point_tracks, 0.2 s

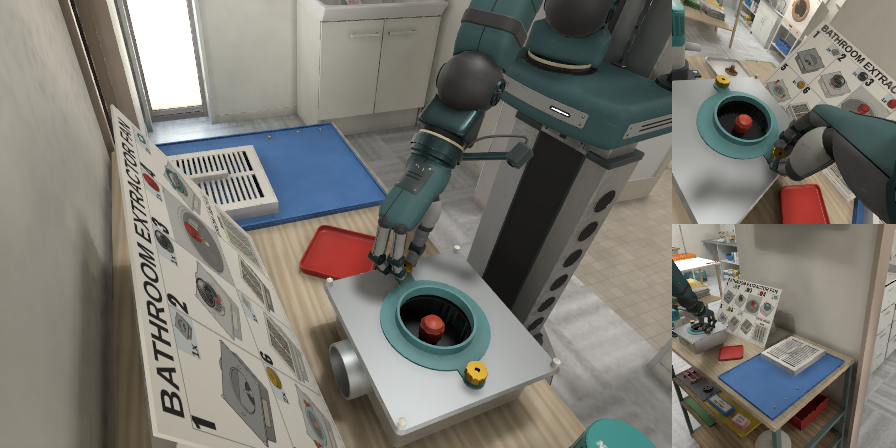R 90 53 561, 1 83 56, -74 38 -55, 13, tips 14 32 124, 22 61 125, 4 60 124. Base. Camera 496, 5 -77 -64
0: (412.0, 182.2, 0.494)
1: (412.1, 257.8, 0.570)
2: (395.5, 268.8, 0.552)
3: (0.014, 0.032, 0.124)
4: (0.022, 0.061, 0.125)
5: (0.004, 0.060, 0.124)
base: (0.000, 0.000, 0.000)

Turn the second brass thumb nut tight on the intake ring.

0: (395.2, 172.8, 0.526)
1: (409.2, 261.0, 0.565)
2: (395.4, 264.5, 0.560)
3: (0.017, 0.046, 0.120)
4: (0.021, 0.053, 0.122)
5: (0.004, 0.058, 0.123)
